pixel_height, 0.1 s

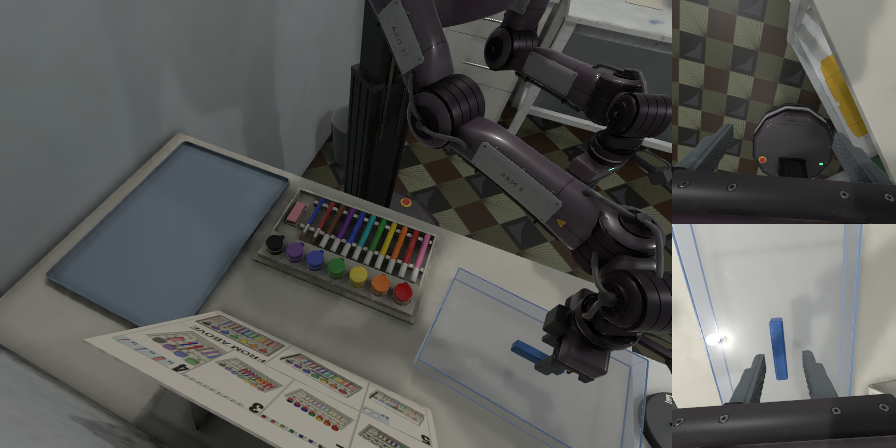R 348 572 159, -1 100 0, -52 0 -85, 40. L 501 572 480, 0 100 0, -87 0 -49, 110. Base. Camera 670, 2 82 58, 100 -2 0

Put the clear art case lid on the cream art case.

R546351094 L567196098
